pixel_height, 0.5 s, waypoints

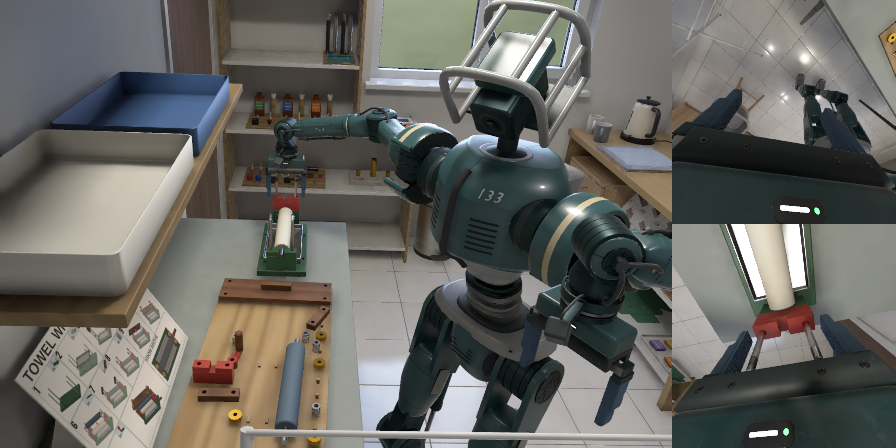R -125 747 1620, 0 100 0, -100 0 -3, 96. L 322 517 555, 0 100 0, -53 0 85, 110. Base. Camera 887, 2 47 88, 100 -4 0

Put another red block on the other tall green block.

R282164247499502502503 L563384370
